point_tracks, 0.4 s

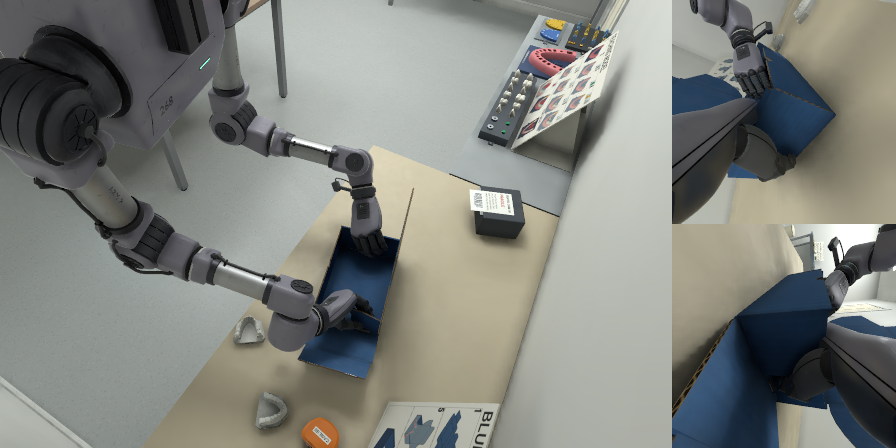R 53 228 997, 66 55 51, 25 -80 54, 0, tips 13 40 123, 21 54 125, 5 52 126, -11 51 122, -29 53 109. L 92 63 1127, 38 71 59, 24 -69 68, 8, tips 17 -37 123, 22 -59 124, 5 -61 124, -12 -61 122, -31 -63 109. Base. Camera 944, 3 -61 -79
0: (322.8, 297.0, 0.936)
1: (356.8, 324.8, 0.992)
2: (358.7, 316.8, 1.002)
3: (0.013, 0.040, 0.123)
4: (0.021, 0.054, 0.125)
5: (0.005, 0.052, 0.126)
6: (-0.011, 0.051, 0.122)
7: (-0.029, 0.053, 0.109)
10: (354.1, 213.8, 1.056)
11: (371.1, 242.9, 1.137)
12: (369.1, 250.8, 1.117)
13: (0.017, -0.037, 0.123)
14: (0.022, -0.059, 0.124)
15: (0.005, -0.061, 0.124)
16: (-0.012, -0.061, 0.122)
17: (-0.031, -0.063, 0.109)
base: (0.000, 0.000, 0.000)

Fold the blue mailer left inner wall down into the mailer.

0: (321.0, 298.3, 0.943)
1: (355.1, 325.6, 0.998)
2: (356.9, 317.7, 1.009)
3: (0.017, 0.058, 0.117)
4: (0.020, 0.044, 0.121)
5: (0.005, 0.046, 0.123)
6: (-0.011, 0.049, 0.121)
10: (344.0, 216.8, 1.076)
11: (371.4, 244.8, 1.137)
12: (370.0, 250.3, 1.123)
13: (0.016, -0.045, 0.121)
14: (0.022, -0.057, 0.124)
16: (-0.012, -0.058, 0.121)
17: (-0.031, -0.064, 0.109)
